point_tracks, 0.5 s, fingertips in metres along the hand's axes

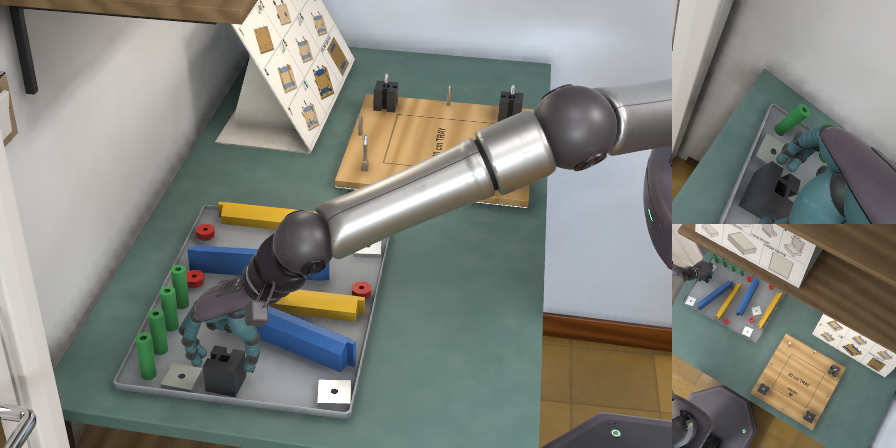R -152 182 1327, 0 82 57, -96 -16 22, 57, tips 15 11 124, 24 83 126, 7 83 125, -10 40 66, -21 39 59. Base. Camera 1755, 0 -82 -57
0: (216.9, 288.1, 1.259)
1: (249.4, 362.8, 1.319)
2: (196.4, 351.9, 1.336)
3 thumb: (0.015, 0.011, 0.124)
4 index: (0.024, 0.083, 0.126)
5 middle: (0.007, 0.083, 0.125)
6 ring: (-0.010, 0.040, 0.066)
7 little: (-0.021, 0.039, 0.059)
base: (0.000, 0.000, 0.000)

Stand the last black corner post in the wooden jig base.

0: (217.4, 292.7, 1.262)
1: (248.3, 366.7, 1.323)
2: (198.1, 356.4, 1.339)
3 thumb: (0.015, 0.017, 0.124)
4 index: (0.024, 0.077, 0.126)
5 middle: (0.007, 0.077, 0.125)
